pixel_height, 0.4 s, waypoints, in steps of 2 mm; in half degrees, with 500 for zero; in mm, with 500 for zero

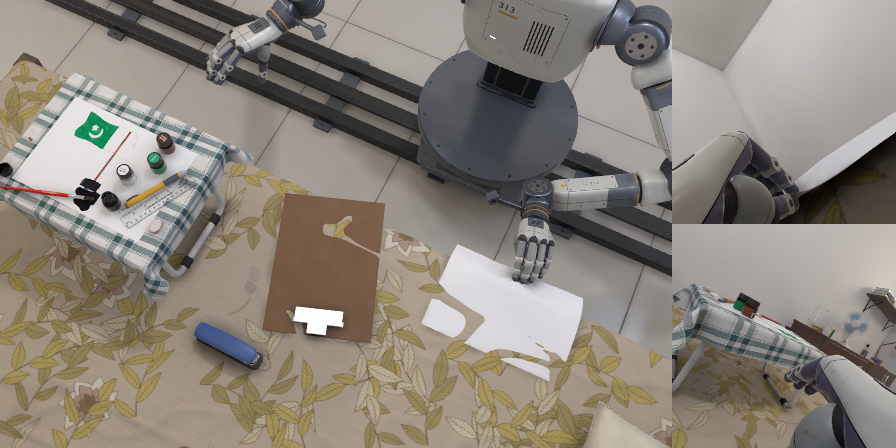R -230 1191 857, -39 81 -43, -74 -56 -37, 96, tips 15 -12 123, 21 106 124, 4 106 125, -13 107 122, -28 104 102. L 368 1353 457, -25 30 -92, 13 95 28, 0, tips 15 -42 125, 21 -53 126, 4 -49 127, -13 -47 121, -28 -49 109. Camera 1876, -2 92 39, 100 2 0

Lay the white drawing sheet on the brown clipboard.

R239077342499501499500 L519273271501500500500t504469485i498518492m500510495r500499500l500499500
